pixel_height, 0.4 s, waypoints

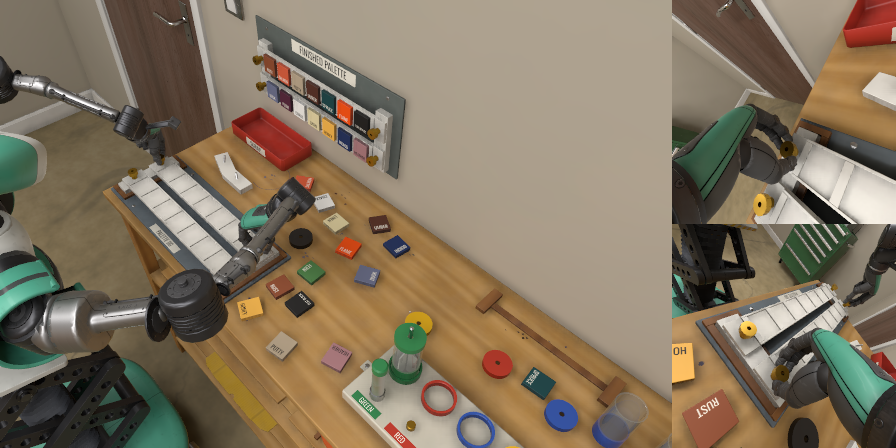R -189 983 839, 0 100 -1, -92 0 40, 17, tips 15 31 123, 23 63 124, 6 62 124, -10 40 59, -21 40 53. L -498 981 1170, 0 100 -1, 13 -1 -99, 16, tips 16 -31 124, 23 -63 125, 6 -61 124, -9 -40 59, -21 -40 54. Base. Camera 1042, -1 73 68, 100 1 0

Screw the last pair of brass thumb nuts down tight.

R257246060500607500485t503521492i499491497m500491496r500501498l500502497 L158156059501607499486t499487496i499505498m500503499r499498497l500499498 B500500500
